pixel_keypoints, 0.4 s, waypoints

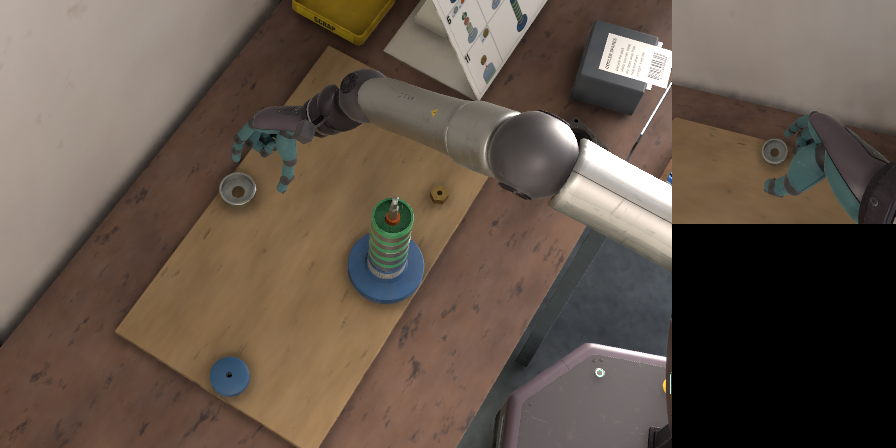R -119 -85 1579, -30 73 61, -80 -54 25, 51, tips 15 2 125, 15 91 126, 7 44 74, -10 40 66, -22 39 59. Camera 1500, 1 -42 -91

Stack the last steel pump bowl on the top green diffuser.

R420343526419449525383415524t500500500i500501500m500500500r500500500l500500500
